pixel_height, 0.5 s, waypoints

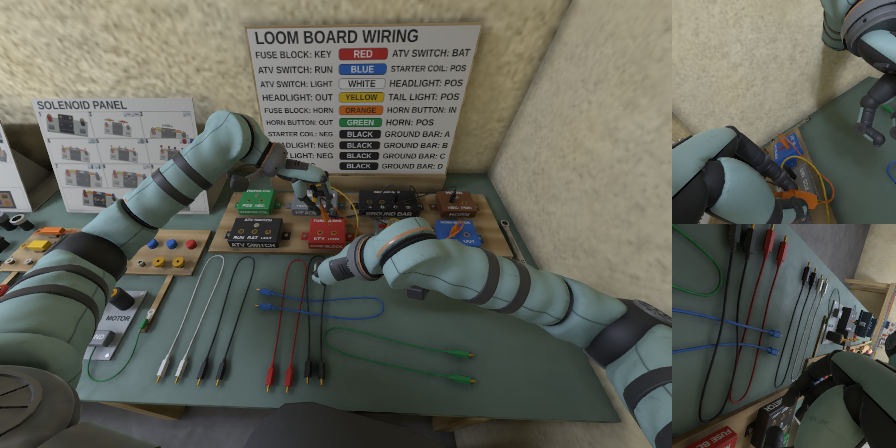R -13 418 285, -8 65 76, -91 27 -33, 12, tips 14 22 90, 14 57 92, 5 37 62. L -35 375 377, 27 94 -20, -96 25 -11, 0, tips 13 -31 104, 13 -50 106, 5 -38 53. Base. Head 14 43. Camera 546, -2 74 67, 100 2 0

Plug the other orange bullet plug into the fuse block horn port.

R333277146499500500501t500499500i500500500m500500499 L329206140529497527501t501488496i503513495m500500500 B500500500
